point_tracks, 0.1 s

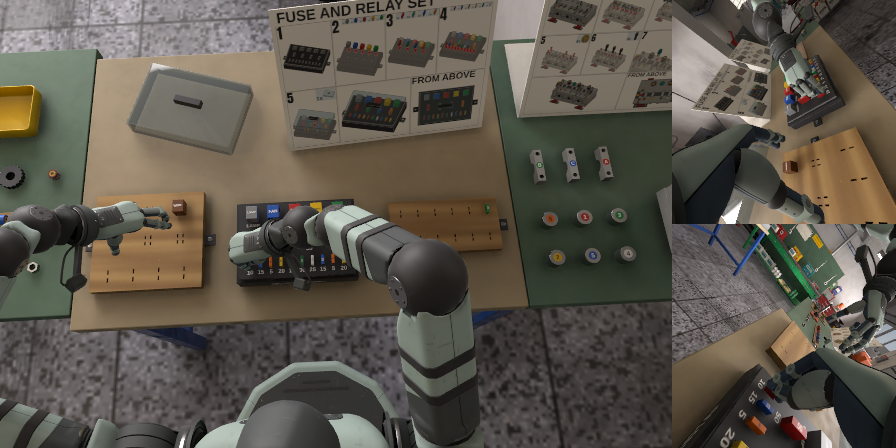R -163 72 1001, -9 30 95, -100 1 -10, 0, tips 13 42 103, 22 42 106, 4 37 102, -9 34 51. L -347 22 939, 0 31 95, -84 52 -17, 81, tips 13 11 103, 20 -89 104, 5 -89 105, -8 -34 55. Base. Camera 1897, -1 -31 -95
0: (244.2, 244.4, 0.887)
1: (254.4, 261.0, 1.002)
2: (243.7, 261.2, 1.000)
3: (0.013, 0.042, 0.103)
4: (0.022, 0.042, 0.106)
5: (0.004, 0.037, 0.102)
6: (-0.009, 0.034, 0.051)
10: (112.7, 213.3, 0.825)
11: (114.3, 250.2, 0.931)
12: (165.1, 220.7, 0.947)
13: (0.013, 0.011, 0.103)
14: (0.020, -0.089, 0.104)
15: (0.005, -0.089, 0.105)
16: (-0.008, -0.034, 0.055)
base: (0.000, 0.000, 0.000)

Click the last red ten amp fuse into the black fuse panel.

0: (245.0, 245.8, 0.896)
1: (255.5, 262.3, 1.011)
2: (245.0, 262.6, 1.009)
3: (0.016, 0.059, 0.093)
4: (0.016, 0.031, 0.100)
5: (0.004, 0.031, 0.099)
6: (-0.009, 0.034, 0.050)
10: (112.4, 212.9, 0.826)
11: (113.9, 249.9, 0.931)
12: (164.8, 220.4, 0.948)
15: (0.005, -0.090, 0.105)
16: (-0.008, -0.034, 0.056)
